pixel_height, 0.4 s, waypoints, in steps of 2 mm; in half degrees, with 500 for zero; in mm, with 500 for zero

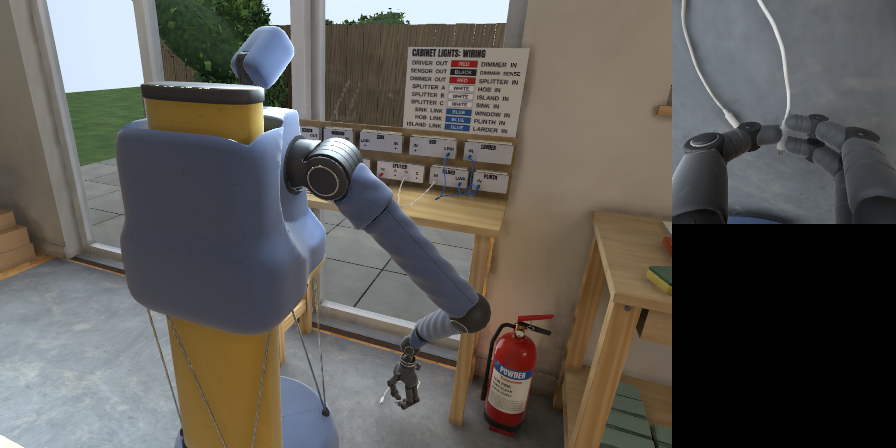R 277 1318 1392, -9 99 -6, 58 0 -82, 2, tips 0 -14 158, 15 10 160, -15 12 160. Camera 1377, 1 37 93, 100 -1 0

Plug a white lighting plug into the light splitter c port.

R402406079500500501498t500512493i500489494m500488494
